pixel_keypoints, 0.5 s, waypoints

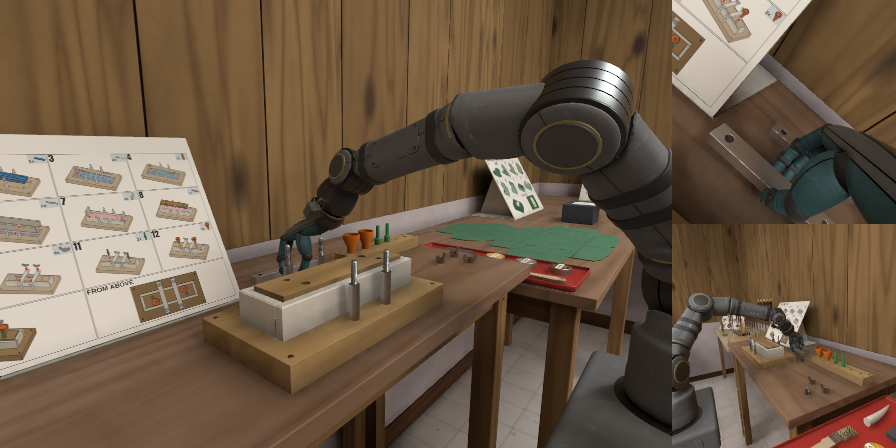R -74 92 691, -8 99 8, -74 -11 66, 15, tips 13 25 104, 19 53 105, 5 53 105. Base. Camera 238, -1 -98 -18

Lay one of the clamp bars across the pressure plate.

R459385447463491462452491436t502517493i499491497m500491496 B500500500
